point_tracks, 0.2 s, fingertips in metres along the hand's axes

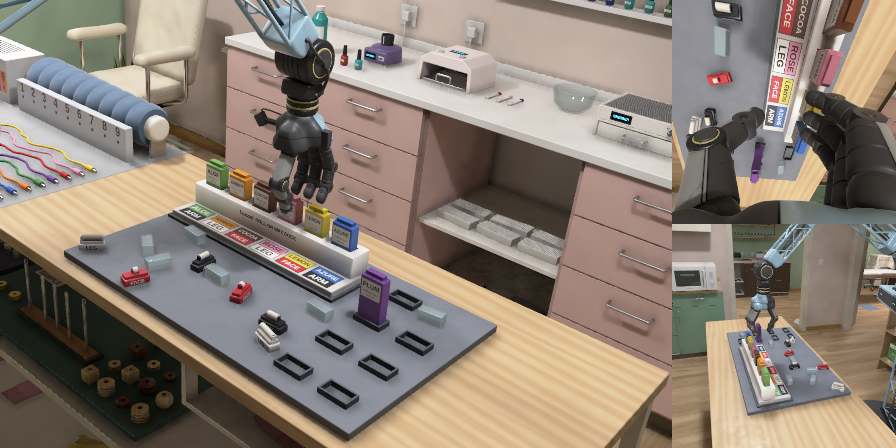R -74 -57 1595, -7 87 49, 54 -38 75, 52, tips 0 -39 176, 30 36 178, 0 36 178, -30 36 178. Camera 1692, 8 -89 -44
0: (299.8, 137.4, 1.536)
1: (286.3, 200.4, 1.568)
2: (307.3, 187.5, 1.622)
3 thumb: (0.000, -0.039, 0.176)
4 index: (0.030, 0.036, 0.178)
5 middle: (0.000, 0.036, 0.178)
6 ring: (-0.030, 0.036, 0.178)

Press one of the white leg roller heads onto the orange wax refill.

0: (270.2, 133.5, 1.540)
1: (258.2, 197.1, 1.568)
2: (277.1, 183.7, 1.626)
3 thumb: (0.000, -0.038, 0.176)
5 middle: (0.000, 0.037, 0.178)
